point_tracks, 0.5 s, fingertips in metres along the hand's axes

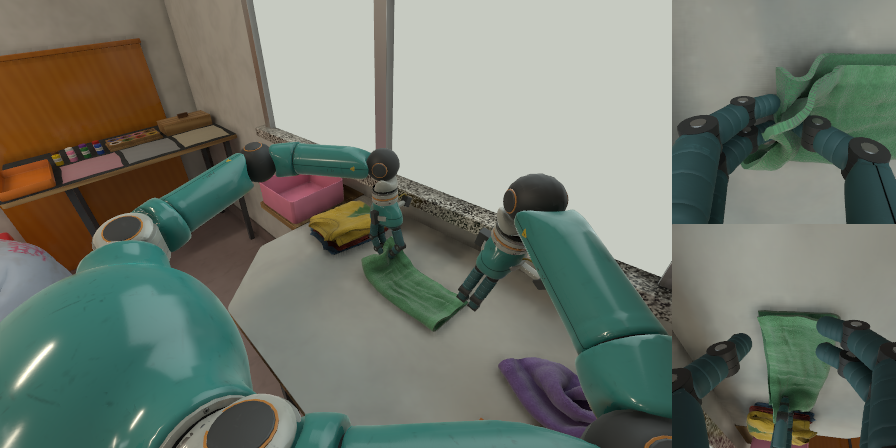R 272 119 628, 3 64 77, -76 52 -40, 50, tips 0 -34 145, 12 33 147, -12 33 147. L 133 71 851, 13 86 50, 58 34 -74, 3, tips 0 10 144, 12 -11 146, -12 -9 146. Base. Camera 598, -8 -83 -56
0: (503.5, 249.5, 0.536)
1: (491.5, 276.0, 0.642)
2: (469.6, 298.4, 0.614)
3 thumb: (0.000, -0.034, 0.145)
4 index: (0.012, 0.033, 0.147)
5 middle: (-0.012, 0.033, 0.147)
10: (384.8, 209.7, 0.791)
11: (390.7, 253.2, 0.843)
12: (384.4, 249.5, 0.860)
13 thumb: (0.000, 0.010, 0.144)
14 index: (0.012, -0.011, 0.146)
15 middle: (-0.012, -0.009, 0.146)
base: (0.000, 0.000, 0.000)

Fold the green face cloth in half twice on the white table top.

0: (508.6, 253.2, 0.528)
1: (494.8, 278.9, 0.635)
2: (472.7, 301.6, 0.606)
4 index: (0.012, 0.033, 0.146)
10: (391.5, 203.0, 0.760)
11: (396.7, 248.3, 0.813)
12: (390.9, 245.1, 0.828)
13 thumb: (0.000, 0.003, 0.141)
14 index: (0.012, -0.004, 0.144)
15 middle: (-0.012, -0.004, 0.144)
